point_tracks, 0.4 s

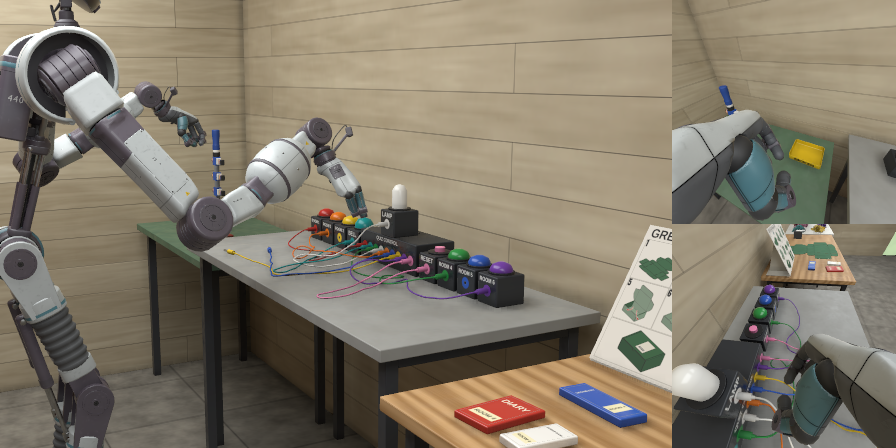R 66 -32 2389, 33 76 56, 31 47 -83, 10, tips 24 36 133, 26 80 135, 9 54 93. L -489 -274 3011, 44 90 -2, -38 16 -91, 10, tips 24 -37 133, 26 -80 135, 9 -54 93. Base. Camera 553, -1 -98 -17
0: (344.5, 177.9, 2.322)
1: (356.5, 209.2, 2.401)
2: (360.1, 214.1, 2.376)
3: (0.024, 0.036, 0.133)
4: (0.026, 0.080, 0.135)
5: (0.009, 0.054, 0.093)
10: (182.7, 115.6, 3.014)
11: (195.1, 146.2, 2.998)
12: (199.5, 145.5, 3.025)
13: (0.024, -0.037, 0.133)
14: (0.026, -0.080, 0.135)
15: (0.009, -0.054, 0.093)
base: (0.000, 0.000, 0.000)

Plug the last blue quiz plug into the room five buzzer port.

0: (341.4, 178.1, 2.318)
1: (353.0, 209.6, 2.397)
2: (356.7, 214.6, 2.372)
4: (0.026, 0.079, 0.136)
5: (0.008, 0.055, 0.093)
10: (182.8, 115.5, 3.014)
11: (195.2, 146.1, 2.998)
12: (199.6, 145.4, 3.025)
13: (0.024, -0.036, 0.133)
15: (0.008, -0.055, 0.092)
